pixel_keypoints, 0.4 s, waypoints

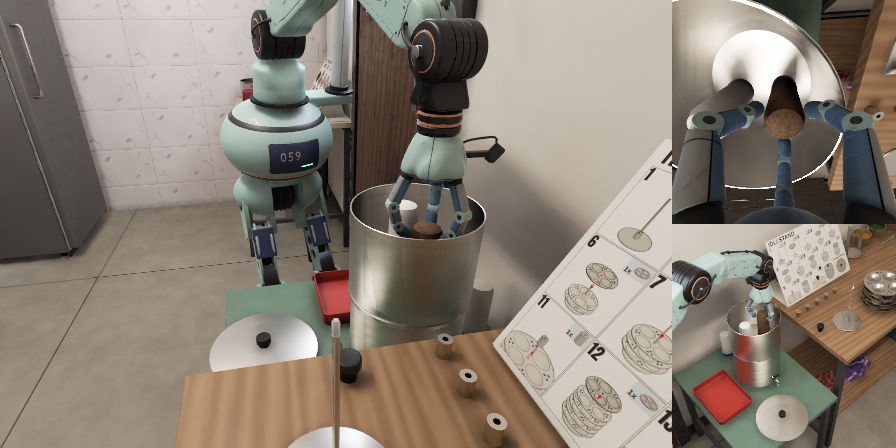R 141 6 616, 1 89 46, -37 43 -82, 52, tips 0 -34 147, 30 17 146, -29 17 147. Base. Camera 1179, 0 -89 -46

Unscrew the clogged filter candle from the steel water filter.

R598396504597499483581518524t500520493i478487491m523487490
